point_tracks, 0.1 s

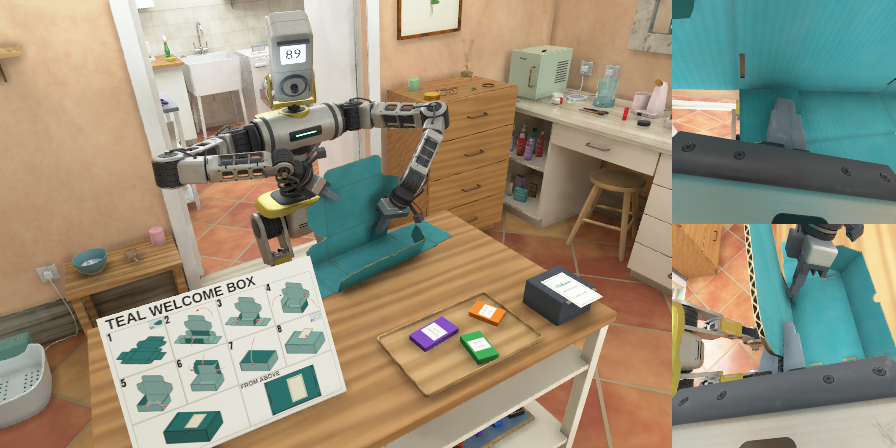R -9 -81 1351, 63 38 67, 57 35 -74, 2. L 142 16 1478, -40 69 61, -79 9 -61, 0. Base. Camera 800, -6 -87 -49
0: (304.3, 177.1, 1.271)
1: (329.7, 194.3, 1.360)
2: (334.0, 196.6, 1.343)
10: (396.9, 201.4, 1.405)
11: (376.8, 228.2, 1.472)
12: (381.3, 227.7, 1.484)
base: (0.000, 0.000, 0.000)

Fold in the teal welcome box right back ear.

0: (305.2, 180.6, 1.274)
1: (330.7, 197.7, 1.362)
2: (334.7, 199.8, 1.347)
10: (400.1, 199.9, 1.403)
11: (379.4, 226.9, 1.468)
12: (383.9, 226.5, 1.480)
